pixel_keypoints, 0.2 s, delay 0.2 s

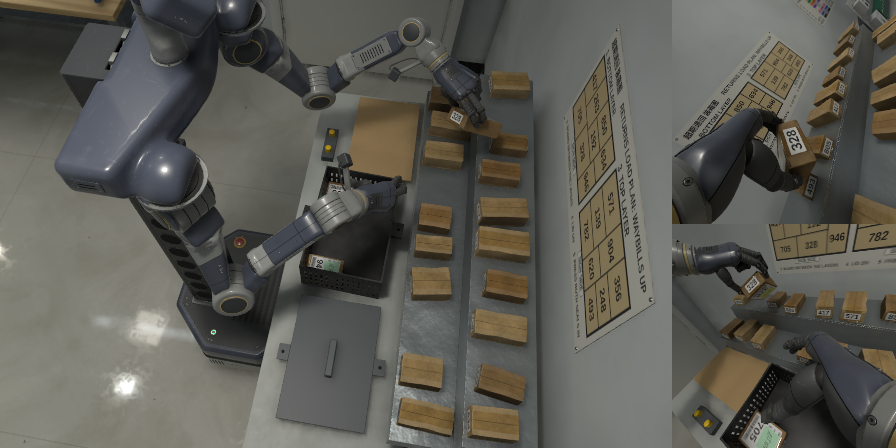R 95 -101 1264, -4 -31 95, 100 1 5, 96, tips 15 -12 123, 24 105 125, 6 106 126, -10 40 66, -21 39 59. L 322 -265 1279, 50 61 62, -39 -48 79, 69, tips 15 -4 124, 24 -88 125, 7 -88 126, -10 -43 56, -22 -41 51. Base. Camera 1312, 0 -47 -88

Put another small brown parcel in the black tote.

R557475470529439468579433456t500500501i500500500m500500500r500500500l500500500 L604283468607346462631352471t500483499i499509500m500506499r500501500l501501501 B500500500
